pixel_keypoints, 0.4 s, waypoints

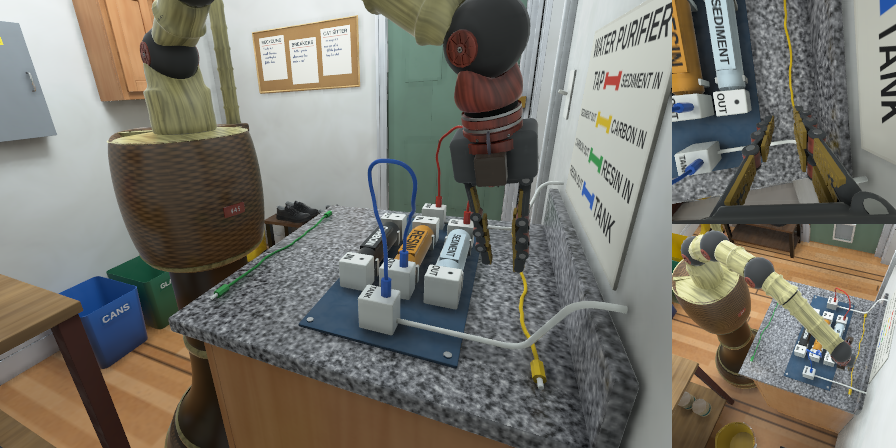R 235 38 486, 29 83 47, 85 0 -52, 28. Base. Camera 357, -6 -93 -36

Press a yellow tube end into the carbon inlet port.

R676438671663546609697547619 B500500500
